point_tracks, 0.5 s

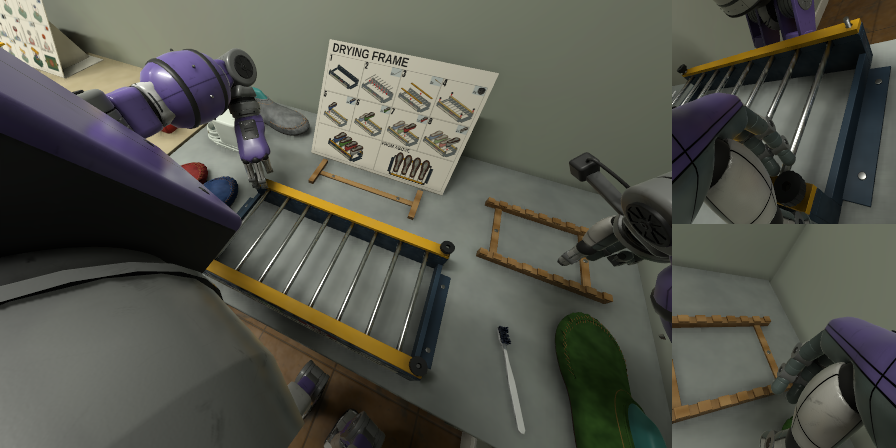R 381 48 380, -1 53 85, 95 -27 18, 33, tips 15 23 124, 24 71 126, 6 71 125, -10 40 66. L -194 -122 612, 0 54 84, -29 -80 52, 42, tips 15 -19 124, 24 -76 126, 6 -75 126, -10 -41 64. Base. Head 40 57. Camera 541, 0 -54 -84
0: (669.3, 209.2, 0.278)
1: (566.0, 258.6, 0.375)
2: (591.7, 248.7, 0.385)
3: (0.015, 0.023, 0.124)
4: (0.024, 0.071, 0.126)
5: (0.006, 0.071, 0.125)
6: (-0.010, 0.040, 0.066)
10: (242.6, 134.0, 0.511)
11: (256.3, 166.1, 0.628)
12: (259.5, 183.3, 0.596)
13: (0.015, -0.019, 0.124)
14: (0.024, -0.076, 0.126)
15: (0.006, -0.075, 0.126)
16: (-0.010, -0.041, 0.064)
base: (0.000, 0.000, 0.000)
head: (0.701, 1.001)

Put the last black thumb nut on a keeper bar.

0: (669.2, 209.2, 0.278)
1: (565.9, 258.6, 0.375)
2: (591.8, 248.7, 0.385)
4: (0.023, 0.071, 0.126)
10: (240.8, 118.7, 0.485)
11: (255.7, 155.7, 0.602)
12: (260.0, 172.7, 0.569)
13: (0.015, -0.018, 0.124)
15: (0.007, -0.075, 0.126)
16: (-0.010, -0.040, 0.065)
